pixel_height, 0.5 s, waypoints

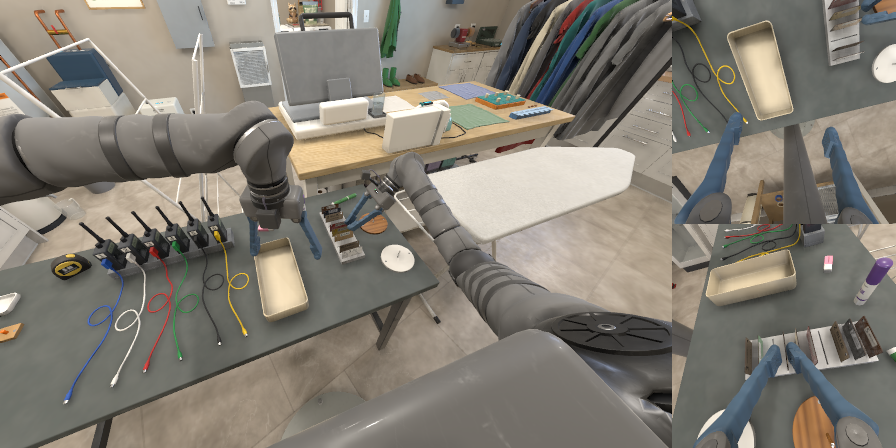R 50 547 522, -65 71 -27, -34 4 94, 9. L -109 395 300, 0 100 0, 100 0 -6, 124. Camera 628, 0 72 69, 100 0 0

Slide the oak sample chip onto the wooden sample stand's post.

R349232041500500500501 L285249232
